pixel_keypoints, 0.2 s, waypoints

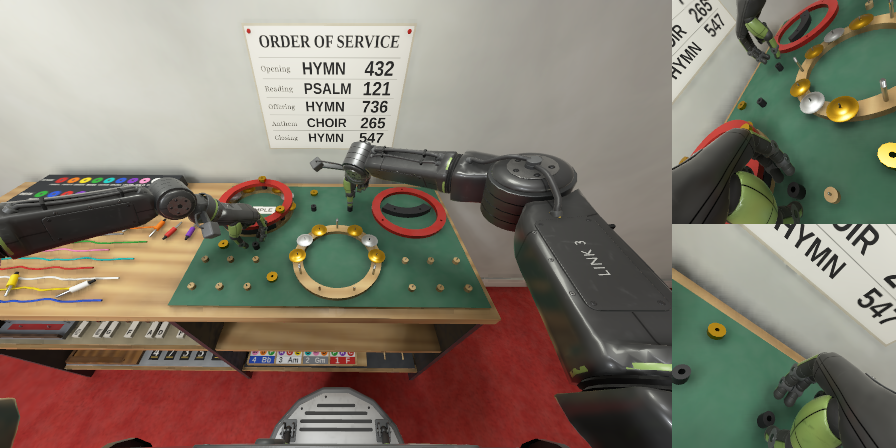R 45 -81 711, -1 69 72, 8 -72 69, 28, tips 15 25 125, 24 68 125, 6 68 125, -10 40 66, -21 39 59. L -226 44 608, -1 70 71, -71 50 -50, 28, tips 15 -25 124, 24 -68 126, 6 -68 125, -10 -40 66, -22 -39 59. Base. Head 0 46. Camera 517, 0 -70 -72

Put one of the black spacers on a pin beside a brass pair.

R515411500513470495513452505t500500500i500500500m500500500r500500499l500500500 L405479518411533519424522512t500500500m500500500r500500501l501500500 B500500500
